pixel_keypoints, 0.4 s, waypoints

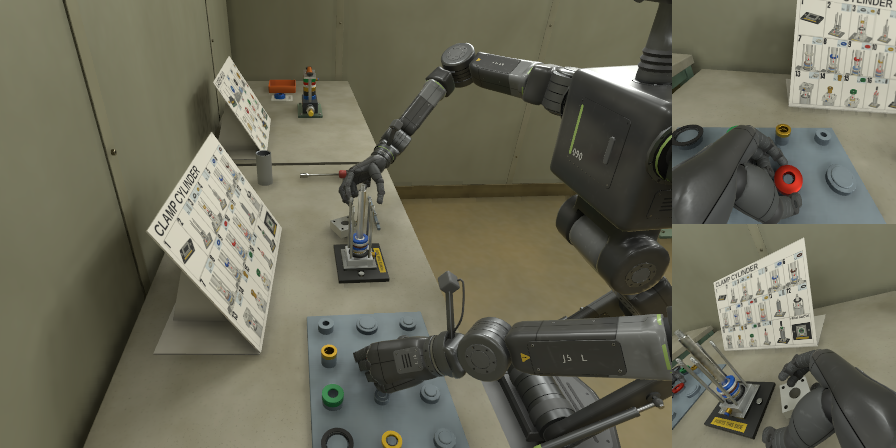R 73 -63 1110, 6 90 -44, -100 2 -8, 60, tips 15 9 124, 24 84 125, 6 84 125, -10 40 66, -22 39 59. L 68 228 763, -20 29 94, 96 -13 25, 22, tips 15 -20 124, 15 -72 125, 6 -44 74, -9 -41 66, -21 -39 60. Base. Camera 614, 2 -85 -53

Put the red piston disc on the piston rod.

R524404500t500499500i500499500m500499500r500500499l500500500 L560689499544688496531693502t501483496i502519495m500500496r500500495l500500497 B500500500
